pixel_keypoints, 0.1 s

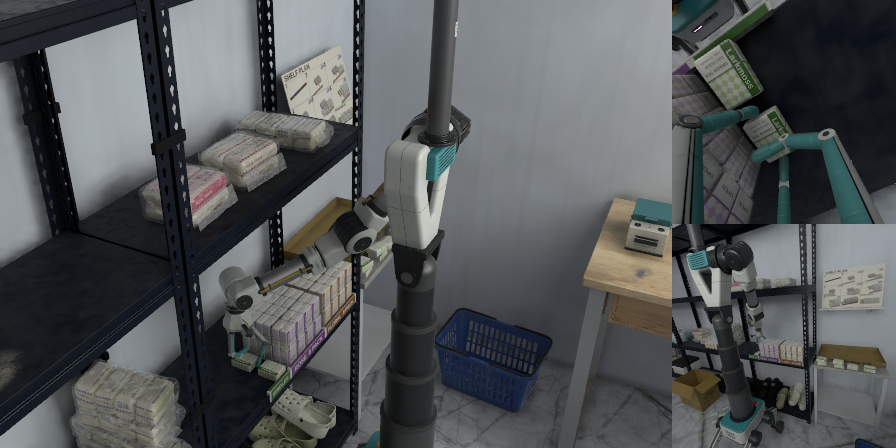R -283 419 2177, 0 87 49, -100 2 -2, 77, tips 0 -47 199, -31 -18 157, -45 26 199. Base. Camera 2117, 0 -87 -49

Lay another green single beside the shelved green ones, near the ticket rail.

R402650495418698496389699495t500500500i500500500m499500500 B500500500
